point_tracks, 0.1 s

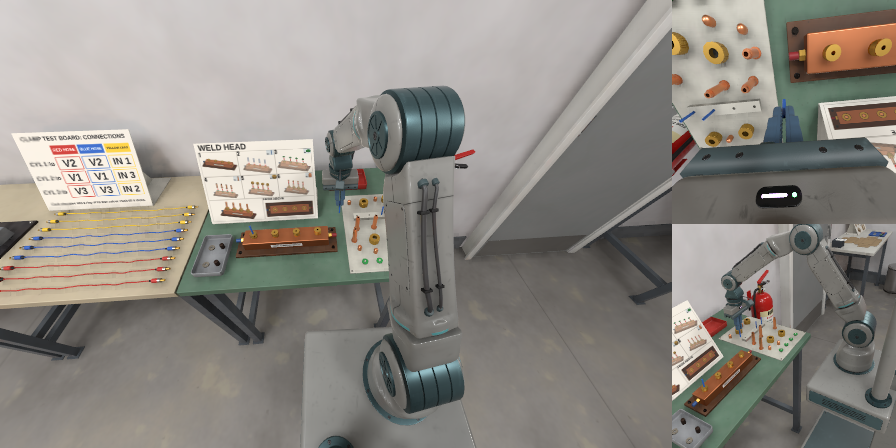R 13 -79 785, 0 64 76, -100 5 -4, 5. Base. Head -2 50. Camera 678, 0 -65 -76
0: (339.2, 172.5, 0.693)
1: (342.2, 200.3, 0.785)
2: (335.2, 200.6, 0.784)
base: (0.000, 0.000, 0.000)
head: (-0.043, 0.866)

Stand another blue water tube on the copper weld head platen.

0: (322.4, 174.0, 0.676)
1: (326.8, 202.3, 0.768)
2: (320.9, 202.5, 0.767)
head: (-0.041, 0.866)
